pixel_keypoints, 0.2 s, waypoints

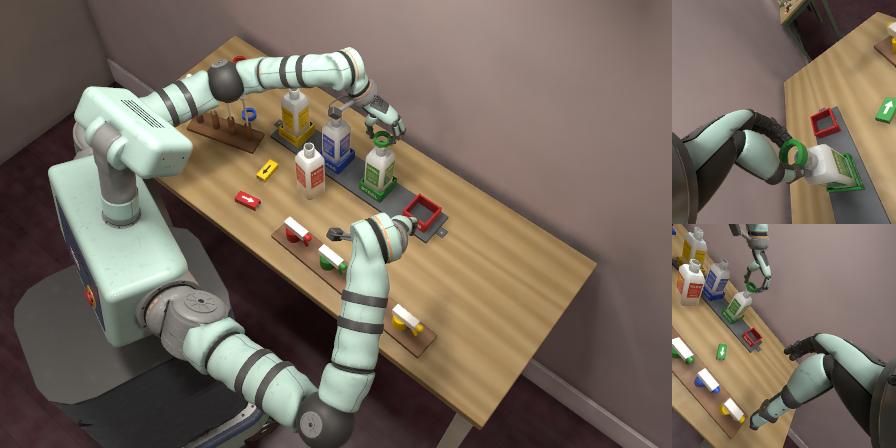R 105 44 1209, 0 52 85, 57 -70 43, 81, tips 13 -10 103, 18 89 104, 3 90 105. L 105 -197 1495, -1 52 86, -97 -22 12, 33, tips 12 -16 105, 20 -61 105, 6 -62 105. Base. Camera 1385, 0 -52 -85

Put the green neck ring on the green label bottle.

R561482500541565500570506500t500500500i500500500m500500500 L550318503538369502554375503t501486498i499506498m500506499
